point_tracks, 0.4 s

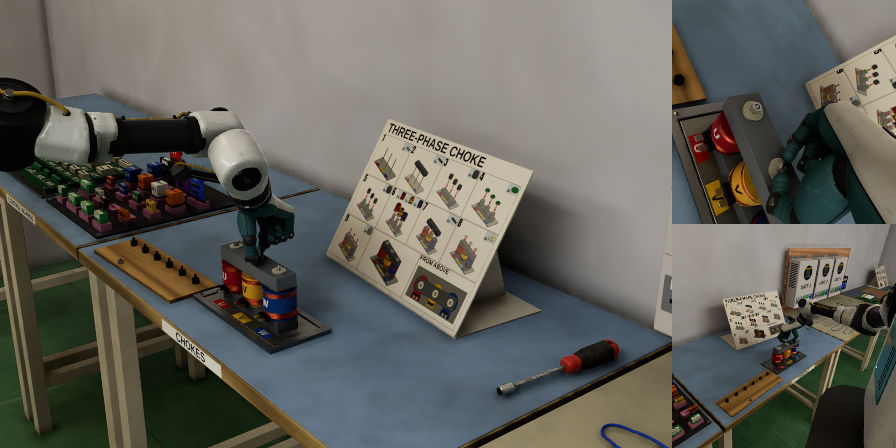R -125 57 1441, 1 94 35, 27 -34 90, 4, tips 18 34 106, 18 61 108, 7 44 74, -10 41 66, -21 39 59. Base. Camera 663, -1 -94 -35
0: (255.3, 188.1, 1.399)
1: (255.8, 261.0, 1.431)
2: (260.8, 255.5, 1.452)
3: (0.018, 0.034, 0.106)
4: (0.018, 0.061, 0.108)
5: (0.007, 0.044, 0.074)
6: (-0.010, 0.041, 0.066)
7: (-0.021, 0.039, 0.059)
base: (0.000, 0.000, 0.000)

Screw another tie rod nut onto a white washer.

0: (255.9, 188.2, 1.399)
1: (258.7, 261.0, 1.431)
2: (259.8, 255.4, 1.453)
3: (0.018, 0.033, 0.106)
4: (0.018, 0.060, 0.108)
6: (-0.010, 0.041, 0.065)
7: (-0.021, 0.039, 0.060)
